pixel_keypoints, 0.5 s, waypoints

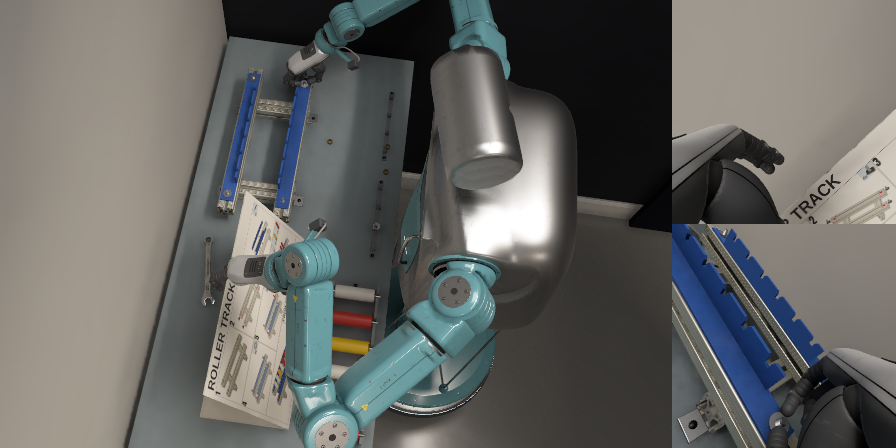R -82 -352 1817, -4 41 91, -98 18 -12, 5, tips 18 32 107, 18 60 108, 6 44 65. L -149 110 1290, -4 42 91, 99 14 -2, 96, tips 15 12 123, 21 -106 124, 4 -106 125. Base. Camera 2365, 4 -42 -91

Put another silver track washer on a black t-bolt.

R467247500474290500461293500t500498500i500502500m500500500 L412553500 B500500500
